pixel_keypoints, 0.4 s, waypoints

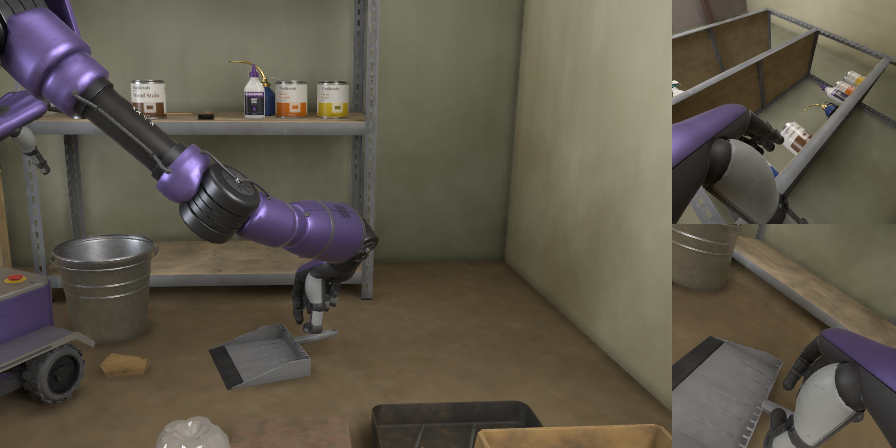R -87 281 1748, -20 97 16, -37 -22 90, 21, tips 30 49 195, 29 116 198, 11 76 130, -17 70 116, -37 68 104. L -784 -245 1841, 25 28 92, -47 87 -14, 168, tips 26 19 216, 37 -183 218, 7 -183 219, -22 -184 213, -49 -181 180. Camera 774, 1 -97 -24

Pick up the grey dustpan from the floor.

R475601503470666505466659500t500509498i501492497m500500496r500501496l500501497 Lt500500500i500500500m500500500l500500500
